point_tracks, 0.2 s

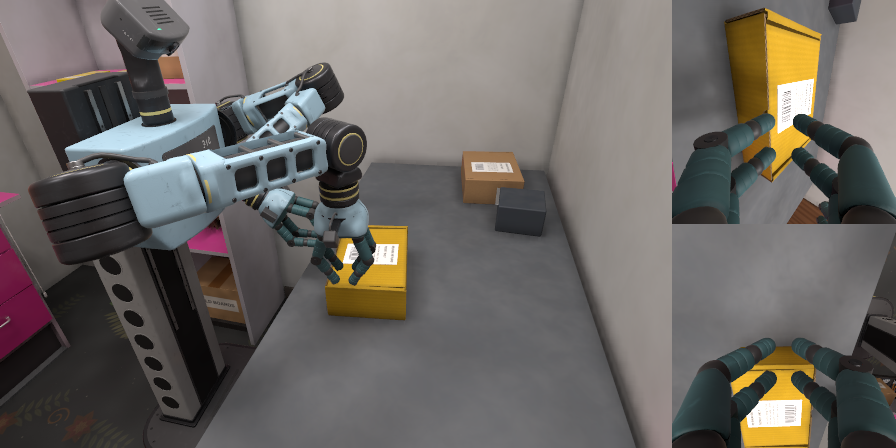R 16 78 665, 8 86 51, -98 -2 19, 14, tips 19 -15 131, 19 15 131, -19 15 131, -19 -15 131. L -39 19 849, 84 53 14, 52 -68 -51, 15, tips 19 16 131, 19 -16 131, -19 -16 131, -19 15 131. Base. Camera 1342, -7 -86 -50
0: (339.4, 206.3, 0.604)
1: (354.5, 269.5, 0.662)
2: (334.7, 268.5, 0.668)
3: (0.019, -0.015, 0.131)
4: (0.019, 0.015, 0.131)
5: (-0.019, 0.015, 0.131)
6: (-0.019, -0.015, 0.131)
10: (268.9, 201.8, 0.832)
11: (321.0, 226.0, 0.840)
12: (312.9, 237.1, 0.858)
13: (0.019, 0.016, 0.131)
14: (0.019, -0.016, 0.131)
15: (-0.019, -0.016, 0.131)
16: (-0.019, 0.015, 0.131)
base: (0.000, 0.000, 0.000)

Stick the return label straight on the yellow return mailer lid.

0: (337.7, 209.3, 0.591)
1: (352.9, 273.8, 0.648)
2: (332.5, 272.7, 0.654)
5: (-0.019, 0.016, 0.131)
6: (-0.019, -0.015, 0.132)
10: (268.9, 201.9, 0.832)
11: (321.0, 226.1, 0.840)
12: (312.8, 237.3, 0.858)
13: (0.019, 0.015, 0.131)
16: (-0.019, 0.016, 0.130)
